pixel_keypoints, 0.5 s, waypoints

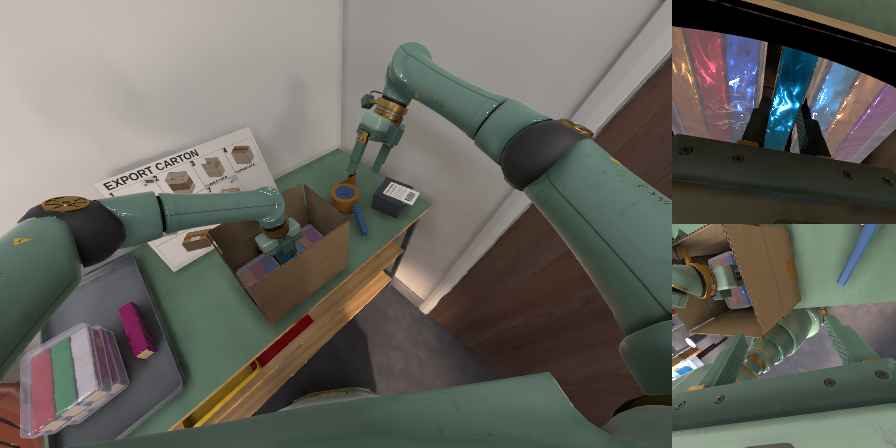R 71 -137 551, -34 79 51, 68 -18 72, 90. L -139 103 654, 9 72 69, 76 -50 42, 30. Base. Head -7 50. Camera 634, 0 -64 -77

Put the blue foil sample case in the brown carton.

R550341500 L442514517458549512447560518 B500500500 E501500
